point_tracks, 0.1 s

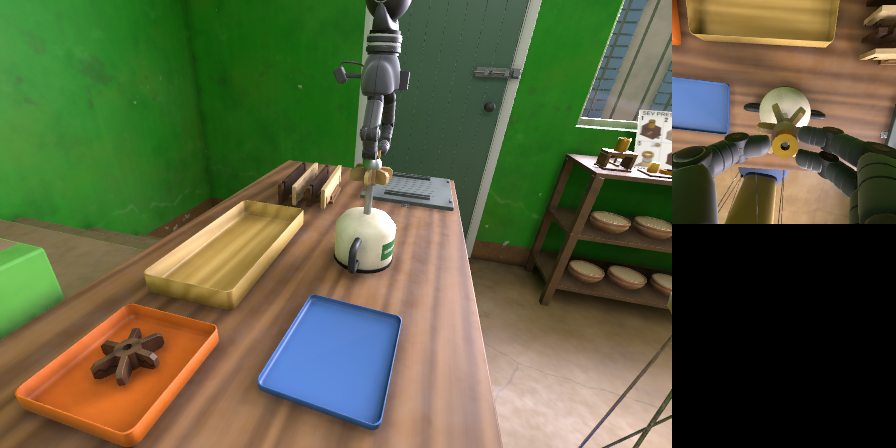R 74 -136 628, -4 90 44, 26 -42 87, 29, tips 0 -27 159, 15 25 160, -15 25 160. Camera 394, 5 -89 -45
0: (378.6, 88.7, 0.575)
1: (370.3, 157.3, 0.607)
2: (374.2, 151.6, 0.650)
3: (0.000, -0.027, 0.159)
4: (0.015, 0.025, 0.160)
5: (-0.015, 0.025, 0.160)

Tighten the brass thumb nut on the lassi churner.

0: (378.9, 89.0, 0.576)
1: (375.9, 157.8, 0.607)
2: (369.0, 151.5, 0.651)
4: (0.015, 0.024, 0.160)
5: (-0.015, 0.024, 0.160)
